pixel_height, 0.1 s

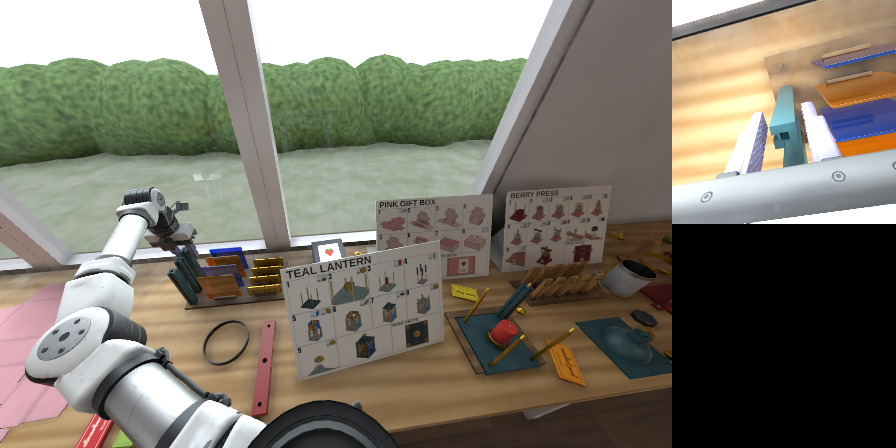R -478 528 500, -2 99 14, 99 0 11, 36. Base. Head -7 39. Camera 675, 0 63 78, 100 0 0

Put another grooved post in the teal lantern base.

R186253147500500500464 B500500500 E499500
